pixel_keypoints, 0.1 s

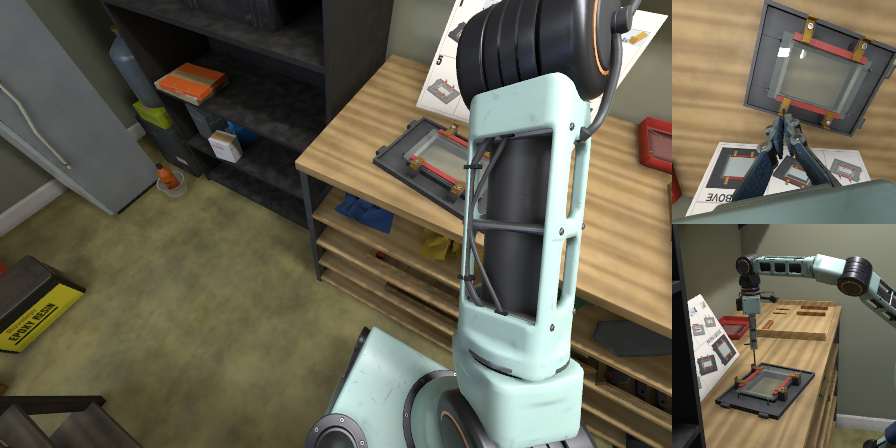R 381 -232 584, 0 53 85, -98 -16 10, 4. Base. Head 30 58. Camera 1393, 0 -53 -85

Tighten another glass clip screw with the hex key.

R713250501679338502671337501 B500500500
